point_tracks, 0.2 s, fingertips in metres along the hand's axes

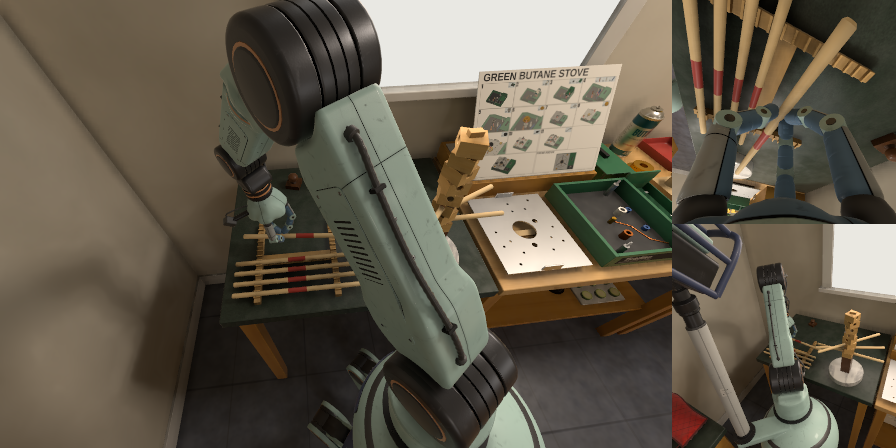R -142 24 752, 17 62 76, 0 -77 63, 5, tips 0 -15 146, 5 6 143, -6 6 143. Base. Head -52 51. Camera 682, 0 -63 -78
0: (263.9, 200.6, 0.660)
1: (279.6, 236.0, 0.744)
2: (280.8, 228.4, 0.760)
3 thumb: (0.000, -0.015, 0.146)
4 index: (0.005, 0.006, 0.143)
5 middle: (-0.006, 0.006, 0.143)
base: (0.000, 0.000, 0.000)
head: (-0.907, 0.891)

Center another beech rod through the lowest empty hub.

0: (278.8, 190.5, 0.661)
1: (292.4, 227.4, 0.744)
2: (294.1, 221.5, 0.757)
3 thumb: (0.000, 0.001, 0.137)
4 index: (-0.008, -0.005, 0.133)
5 middle: (0.008, -0.004, 0.133)
